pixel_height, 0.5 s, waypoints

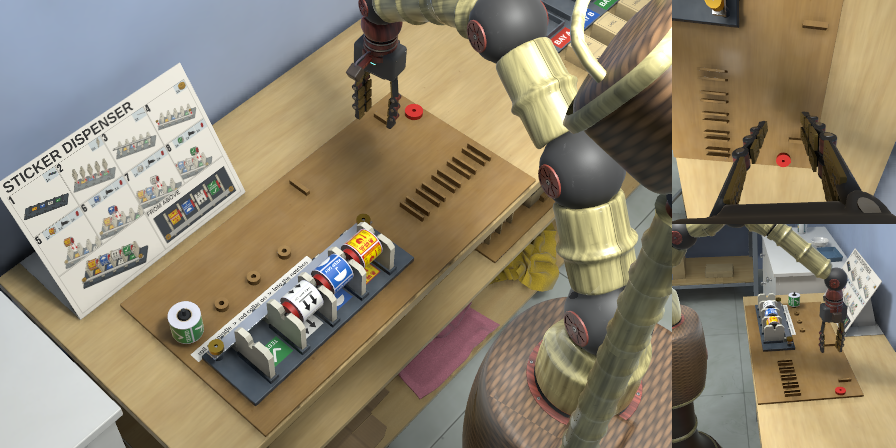R 76 1368 1358, 0 100 -1, -82 0 57, 54. Base. Camera 1492, 0 79 62, 100 1 0

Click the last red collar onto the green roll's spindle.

R410083112501500499500
